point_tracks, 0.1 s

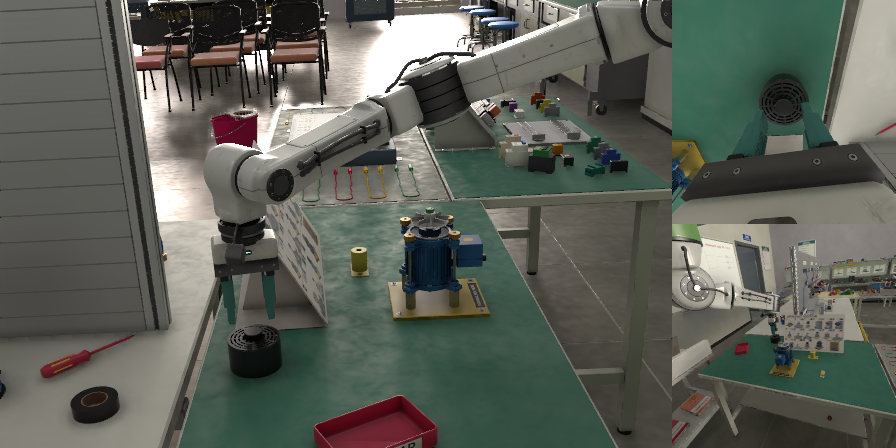R -131 134 1174, 5 93 36, -98 11 -16, 49. Base. Camera 1369, -5 -93 -36
0: (242.5, 237.8, 1.131)
1: (272.1, 307.3, 1.179)
2: (227.2, 313.2, 1.169)
base: (0.000, 0.000, 0.000)

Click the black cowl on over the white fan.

0: (243.4, 243.4, 1.135)
1: (272.7, 312.5, 1.184)
2: (228.0, 318.3, 1.173)
